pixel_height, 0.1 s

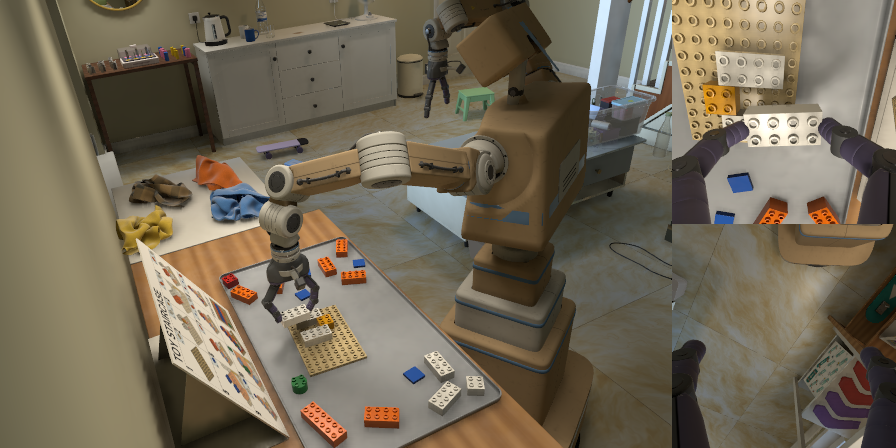R 279 542 1652, 0 100 0, -57 0 -82, 126, tips 0 -74 146, 0 74 147. L -154 740 921, -1 100 1, -89 -1 -45, 57, tips 0 37 146, 0 -37 146. Base. Camera 814, -4 50 87, 100 8 0

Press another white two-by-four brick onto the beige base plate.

R436106272500500500500i500500500 L309321071499508499485t500470491i500544484 B500500500
